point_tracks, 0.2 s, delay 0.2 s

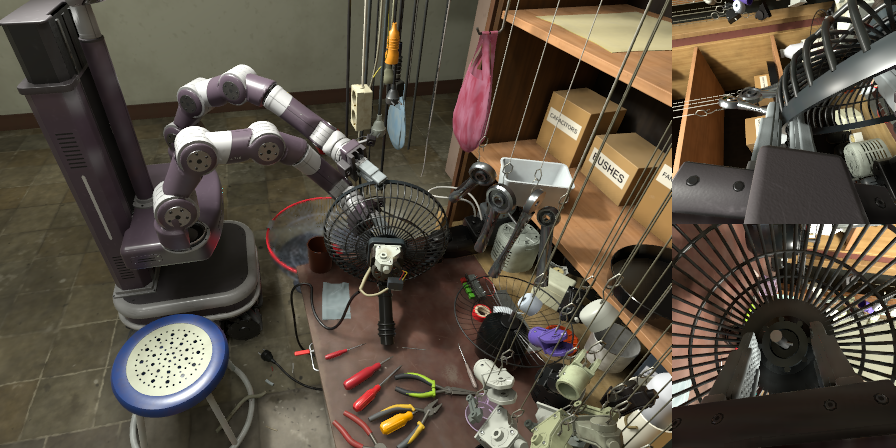R 128 49 1113, 52 69 -50, 35 -71 -62, 51. L 109 -106 1047, 63 60 -49, 14 53 83, 11. Camera 915, 0 -77 -64
0: (358.4, 210.9, 1.173)
1: (378.0, 250.8, 1.135)
2: (389.2, 232.5, 1.091)
10: (348.0, 154.8, 1.106)
11: (379.5, 184.0, 1.060)
12: (378.8, 176.4, 1.034)

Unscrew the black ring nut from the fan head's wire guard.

0: (358.7, 210.2, 1.176)
1: (377.5, 251.1, 1.140)
2: (390.3, 230.1, 1.091)
10: (347.9, 154.7, 1.106)
11: (379.4, 183.9, 1.060)
12: (378.8, 177.1, 1.036)
